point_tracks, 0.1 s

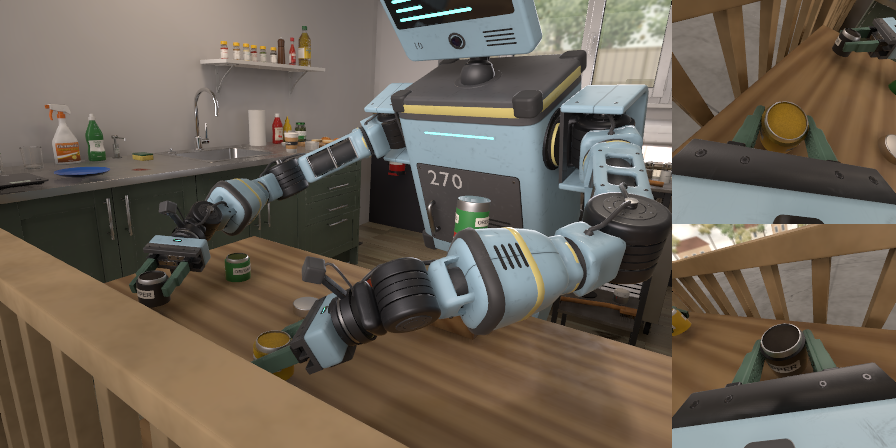R -328 112 775, -18 56 -81, -98 -8 16, 52. L -92 175 587, -83 43 34, 23 -29 93, 53. Base. Camera 1236, 2 -96 -28
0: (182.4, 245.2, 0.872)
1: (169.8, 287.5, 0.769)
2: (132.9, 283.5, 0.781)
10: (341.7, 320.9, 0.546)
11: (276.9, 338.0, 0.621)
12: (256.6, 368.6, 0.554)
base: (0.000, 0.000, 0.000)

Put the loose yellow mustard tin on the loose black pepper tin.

0: (201.3, 239.5, 0.858)
1: (194.3, 281.3, 0.757)
2: (160.5, 279.1, 0.762)
10: (364.1, 297.6, 0.566)
11: (298.9, 317.9, 0.638)
12: (283.4, 340.1, 0.582)
